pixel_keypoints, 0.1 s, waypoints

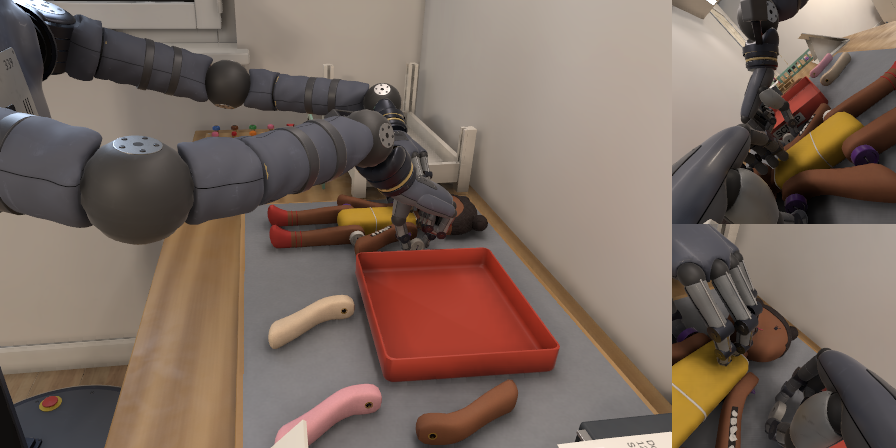R 128 27 840, -2 83 56, 95 -17 28, 10, tips 16 28 124, 17 59 125, 6 45 62, -10 43 55, -22 42 50. L 107 -34 942, 9 99 5, -14 -4 99, 58, tips 15 -12 124, 21 -85 125, 4 -86 125, -13 -83 121, -27 -85 109. Base. Camera 1217, 2 -89 -46

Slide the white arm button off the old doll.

R592426503577529504589526501t502523493i504477490m500500499r500500500l501500500 L555390512553488512563494530t501502501i500518499m501516500r499506500l500500501 B500500500
